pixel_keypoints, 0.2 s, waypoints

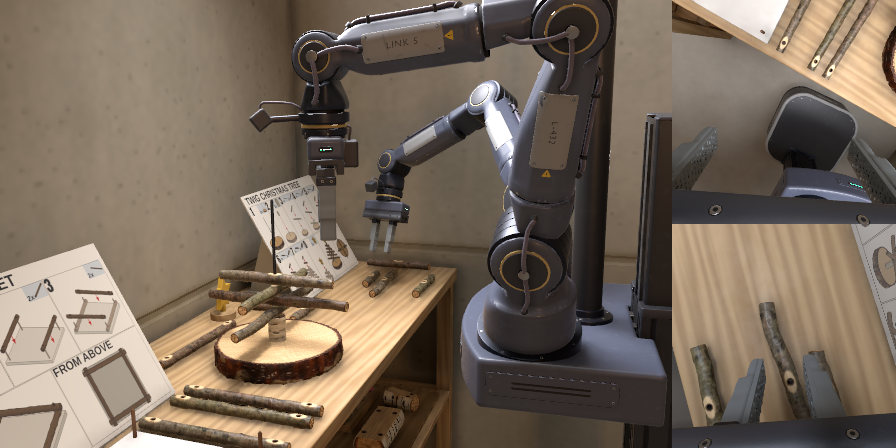R 114 62 1813, -17 98 -11, -84 -9 54, 31. L -13 -2 977, 2 98 20, -4 -20 98, 110. Base. Camera 535, -2 -98 -20

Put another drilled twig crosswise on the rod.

R553480524558547525539545521 L488367499 B500500500
